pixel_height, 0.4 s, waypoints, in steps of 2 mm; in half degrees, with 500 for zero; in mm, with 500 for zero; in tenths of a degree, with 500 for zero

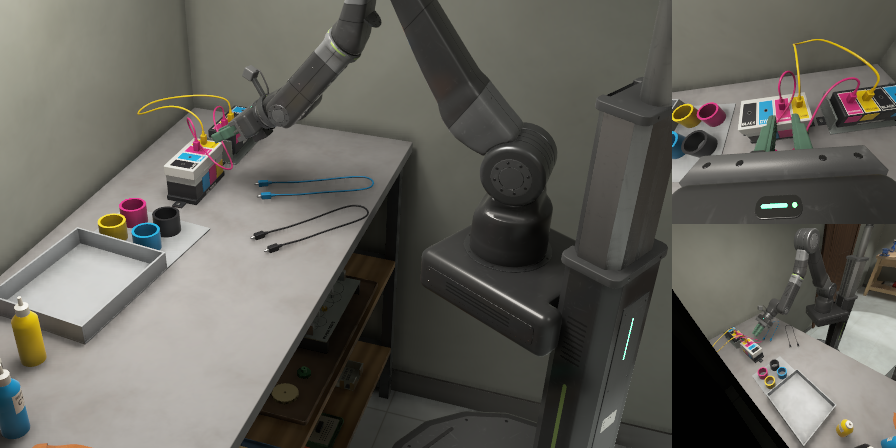R -241 835 1679, -77 54 33, 39 0 92, 21. Base. Camera 1810, 0 53 85, 100 -1 0

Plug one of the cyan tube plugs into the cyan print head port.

R247133491461521464505
